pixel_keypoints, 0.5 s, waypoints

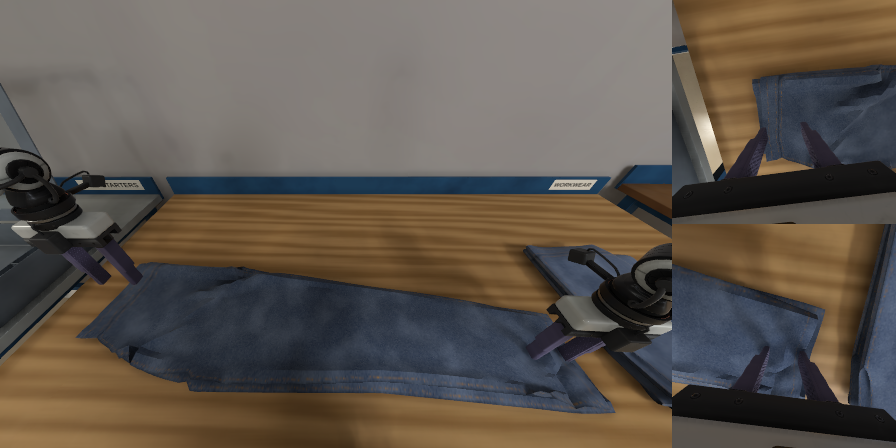R 432 257 450, 0 76 65, 100 3 -4, 53. L -482 118 496, 0 77 64, 100 0 0, 61. Base. Head 0 40. Camera 504, 0 -77 -64

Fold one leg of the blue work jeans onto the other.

R751649507694689504721691506 L244519500 B500500500
